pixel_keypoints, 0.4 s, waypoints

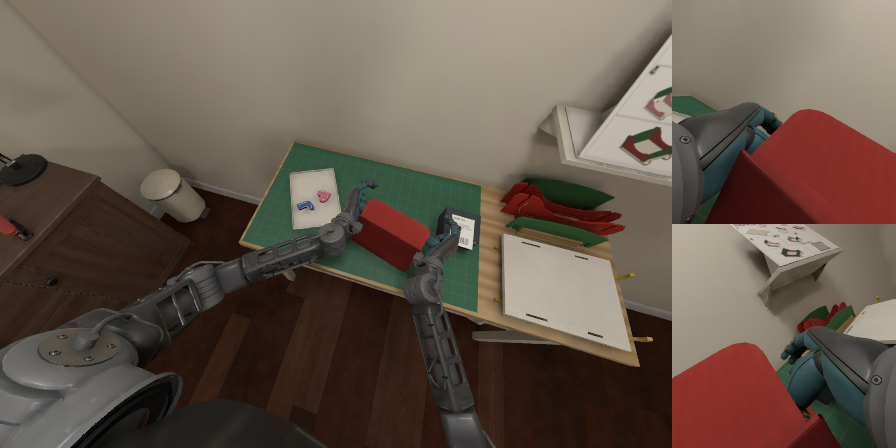R 297 0 686, -9 -66 75, 96 -25 -10, 73, tips 15 2 124, 23 90 126, 6 90 125, -10 40 66. L 135 -85 727, 86 -14 49, 28 93 -23, 72, tips 16 -3 124, 23 -90 126, 7 -90 125, -10 -40 66. Base. Camera 771, 0 -44 -90

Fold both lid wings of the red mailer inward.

R612542504576504502609491503t500499500i500500500m500500500r500501500 L511465500547483494538441499t500501500i500501500m500500500r500500500 B500500500
